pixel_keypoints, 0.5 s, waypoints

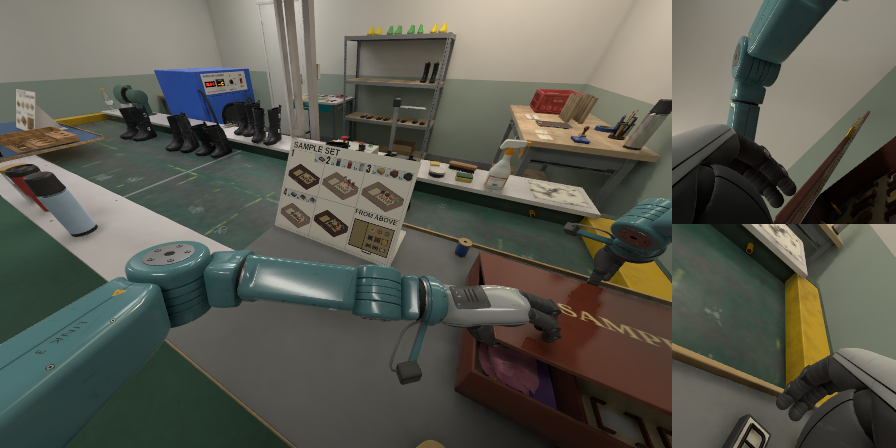R 619 133 534, 3 87 50, 85 -29 45, 61, tips 15 9 125, 21 85 125, 4 85 125. L 269 162 322, 73 58 36, -68 55 49, 37, tips 15 -21 125, 21 -73 125, 4 -73 125. Base. Head 0 37. Camera 490, 0 -80 -60

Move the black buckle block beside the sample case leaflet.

R787522505749595502761573508t500500500i500500500m500500500 L644609497666675495706658502t501497499i500500500m499500500 B500500500 E500500
